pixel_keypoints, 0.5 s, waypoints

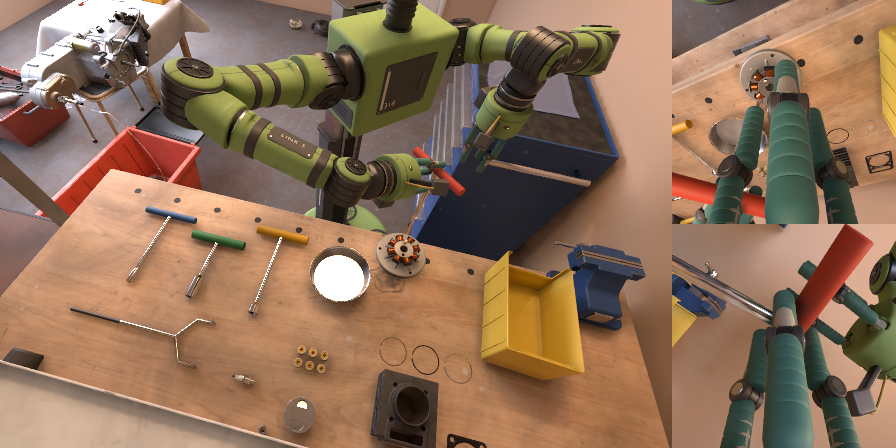R 200 -103 649, 80 -16 58, -28 -95 12, 26. L 303 -141 696, -8 55 83, 98 18 -2, 35. Camera 760, 8 -55 -83

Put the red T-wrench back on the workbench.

R543423509578456526576444529 L665333500
